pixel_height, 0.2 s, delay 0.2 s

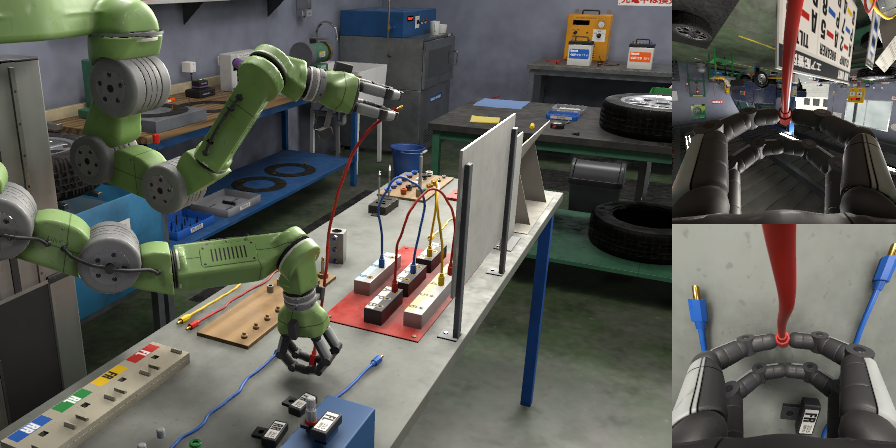R -45 711 1172, 11 99 11, 93 -6 -36, 9, tips 18 -13 130, 18 12 131, -18 6 129, -18 -5 130. L 114 226 1286, 93 26 26, -27 0 96, 9, tips 19 13 131, 18 -12 131, -18 -6 129, -18 5 130. Base. Camera 720, 0 34 94, 100 -1 0

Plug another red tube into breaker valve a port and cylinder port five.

R309364017500500500491t500511493i500481488m500485490r500516489 L397108488499497504491t500491494i503515491m500512493r500488492 B500500500
